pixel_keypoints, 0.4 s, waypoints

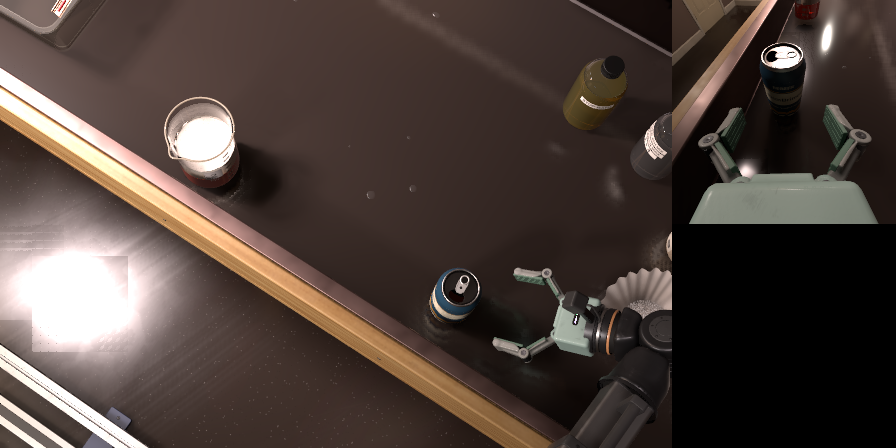R 247 123 1343, -86 -17 49, 33 -90 28, 96. Camera 1412, 1 -29 -96

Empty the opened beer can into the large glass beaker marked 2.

R750655509658683508680573508
